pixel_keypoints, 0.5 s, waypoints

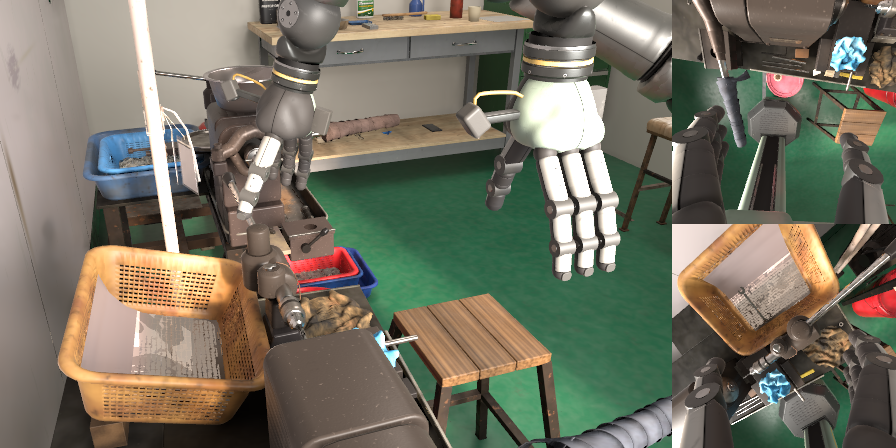R -92 -45 830, -26 88 39, 26 -33 91, 126, tips 0 -79 143, 23 79 144, 0 76 145, -23 78 144. L 197 0 602, 2 90 43, -31 -40 86, 126, tips 0 76 145, 23 -74 147, 0 -74 147, -23 -74 147. Camera 1342, -2 -90 -43

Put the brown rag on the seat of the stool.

R477310557435446581492420535t500508502i500480503m500479502r500480503 L713320500658459500745548500
